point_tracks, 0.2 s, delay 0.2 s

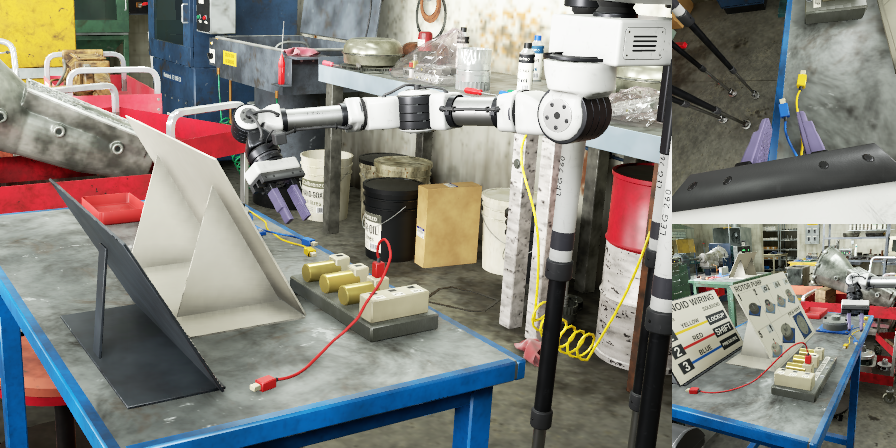R -80 -18 1825, 46 84 -28, -72 16 -68, 36. Base. Camera 527, 3 -96 -27
0: (268.6, 164.3, 1.859)
1: (305.3, 211.9, 1.844)
2: (284.4, 216.2, 1.806)
base: (0.000, 0.000, 0.000)

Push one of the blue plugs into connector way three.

0: (268.6, 165.9, 1.860)
1: (305.2, 213.5, 1.846)
2: (284.3, 218.0, 1.808)
